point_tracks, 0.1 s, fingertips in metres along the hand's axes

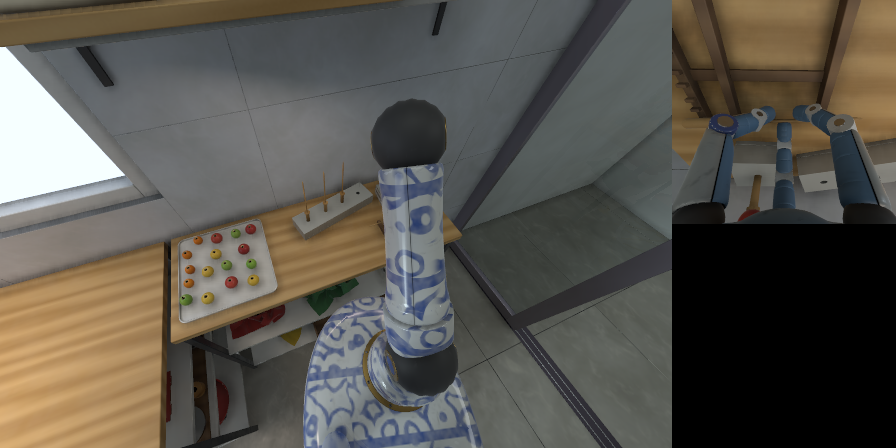R 197 -24 839, -7 51 86, -99 -16 2, 16, tips 0 -20 147, 18 10 147, -6 4 146. Base. Camera 698, 0 -58 -81
0: (403.5, 194.5, 0.736)
1: (398.0, 216.7, 0.839)
2: (387.5, 215.0, 0.839)
3 thumb: (0.000, -0.020, 0.147)
4 index: (0.018, 0.010, 0.147)
5 middle: (-0.006, 0.004, 0.146)
base: (0.000, 0.000, 0.000)

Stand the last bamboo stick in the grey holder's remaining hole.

0: (403.1, 194.2, 0.733)
1: (395.3, 216.2, 0.836)
2: (389.4, 215.2, 0.837)
3 thumb: (0.000, -0.019, 0.145)
4 index: (0.017, 0.010, 0.146)
5 middle: (-0.002, 0.002, 0.144)
